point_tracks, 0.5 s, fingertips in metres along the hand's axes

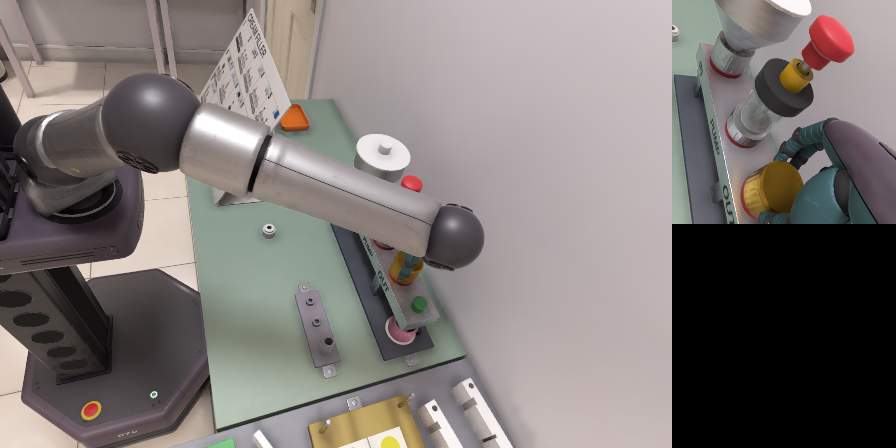R 133 69 681, -19 63 75, 43 -63 65, 44, tips 16 16 125, 24 75 125, 6 75 125, -10 42 56, -22 42 51. Base. Camera 1476, 19 -63 -75
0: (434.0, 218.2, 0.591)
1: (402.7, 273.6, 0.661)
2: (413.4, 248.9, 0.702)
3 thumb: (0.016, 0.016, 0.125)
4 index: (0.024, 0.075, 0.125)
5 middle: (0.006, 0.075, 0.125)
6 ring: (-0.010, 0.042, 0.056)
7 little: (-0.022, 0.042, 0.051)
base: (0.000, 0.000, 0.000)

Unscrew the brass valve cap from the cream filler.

0: (434.1, 219.8, 0.591)
1: (403.4, 277.3, 0.658)
2: (412.9, 247.5, 0.705)
3 thumb: (0.015, 0.010, 0.125)
4 index: (0.024, 0.081, 0.125)
5 middle: (0.006, 0.081, 0.125)
6 ring: (-0.011, 0.042, 0.056)
7 little: (-0.021, 0.041, 0.052)
